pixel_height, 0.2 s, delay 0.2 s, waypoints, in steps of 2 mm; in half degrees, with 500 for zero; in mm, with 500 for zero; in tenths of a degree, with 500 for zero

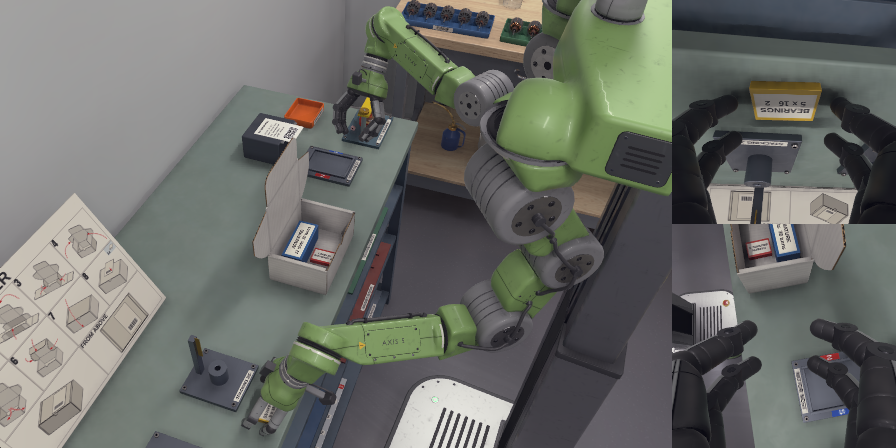R 62 881 1204, -27 82 -50, -88 0 48, 44, tips 19 -30 146, 18 30 146, -18 29 146, -18 -30 147. L -111 1049 579, -41 91 12, -28 0 -96, 77, tips 19 47 147, 18 -47 146, -18 -47 147, -18 47 147. Base. Camera 1921, 2 70 71, 100 -2 0

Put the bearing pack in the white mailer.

R353131520500499500501t500500499i500500500m500500500r500500500 L264403435500500500491t500494500i500506501m500506500r500495500 B500500499
